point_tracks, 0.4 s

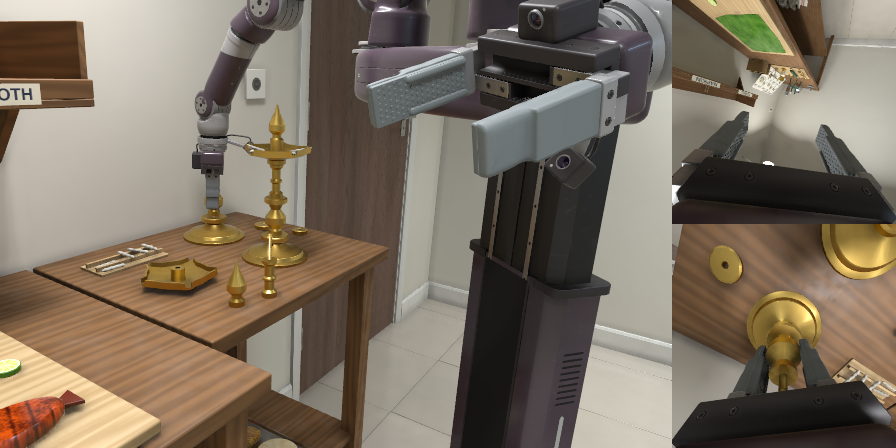R -291 -55 1270, -7 96 29, 18 29 -94, 43. L 57 -61 314, -87 37 -32, 46 38 -80, 94. Base. Camera 403, 5 -96 -28
0: (212.0, 149.4, 1.235)
1: (212.4, 196.6, 1.299)
2: (211.5, 203.4, 1.240)
10: (582.0, 62.1, 0.352)
11: (502.6, 145.5, 0.268)
12: (381.7, 99.7, 0.359)
base: (0.000, 0.000, 0.000)

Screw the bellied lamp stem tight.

0: (213.0, 149.9, 1.235)
1: (218.1, 197.7, 1.297)
2: (207.7, 203.4, 1.240)
10: (582.8, 62.1, 0.352)
11: (503.5, 145.7, 0.268)
12: (382.5, 99.5, 0.359)
